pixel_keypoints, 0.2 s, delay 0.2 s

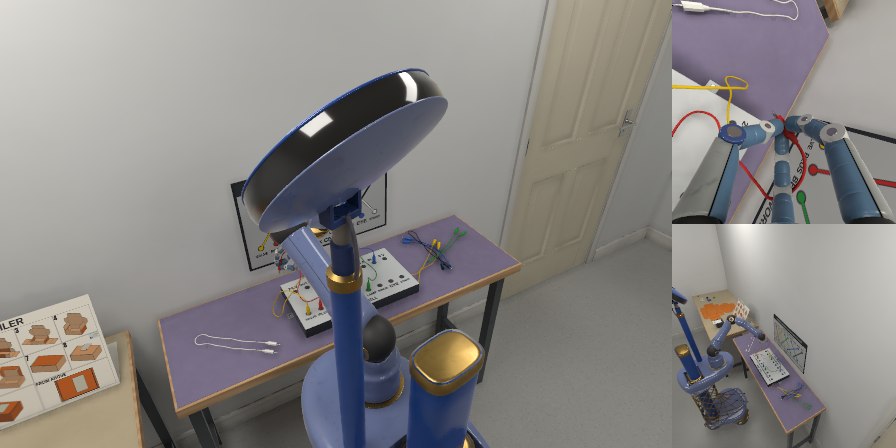R -188 139 1515, -61 62 49, -48 -78 40, 7, tips 0 -9 144, 11 4 146, -13 4 146. Base. Camera 1157, -6 -82 -57

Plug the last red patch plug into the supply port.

R473538512456569521453564513t500501499i492498497m508498497 B500500500
